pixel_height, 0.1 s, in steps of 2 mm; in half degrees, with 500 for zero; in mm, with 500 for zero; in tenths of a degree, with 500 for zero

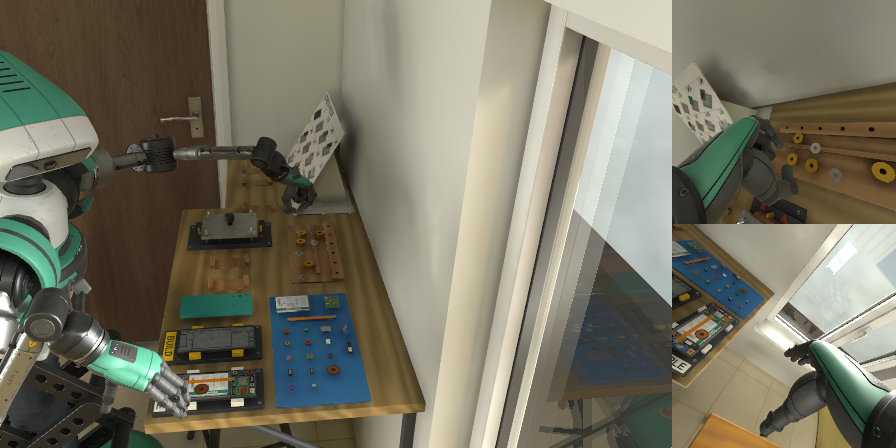R -283 732 724, 0 100 0, 99 0 13, 96, tips 15 -12 123, 21 106 124, 4 106 125, -13 107 122, -28 104 102. L -80 800 1514, 0 100 -1, -72 -1 -69, 16, tips 17 -25 106, 17 -69 108, 6 -43 74, -10 -40 66, -21 -39 60. Base. Camera 1761, 1 48 88, 100 -3 0

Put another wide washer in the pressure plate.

R144402514500500500500 L312222464500502499499t500500500i500501500m500500500r500500500l500500500 B500500500
